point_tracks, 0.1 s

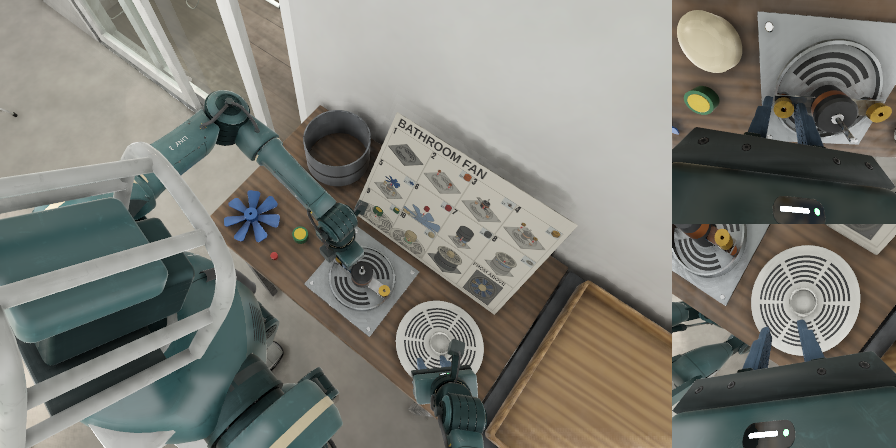R 199 289 919, -1 -9 100, 100 -10 1, 37. L 12 78 1058, 4 39 92, 66 68 -32, 32. Base. Camera 1051, -4 -38 -92
0: (446.3, 389.2, 0.799)
1: (417.4, 363.8, 0.918)
2: (444.6, 361.1, 0.919)
10: (338.3, 237.8, 0.948)
11: (347.1, 263.6, 1.050)
12: (332.7, 248.3, 1.066)
base: (0.000, 0.000, 0.000)

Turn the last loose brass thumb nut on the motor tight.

0: (446.2, 389.2, 0.799)
1: (417.3, 363.8, 0.918)
2: (444.4, 361.1, 0.918)
10: (338.7, 237.4, 0.948)
11: (350.1, 259.2, 1.054)
12: (329.8, 252.0, 1.062)
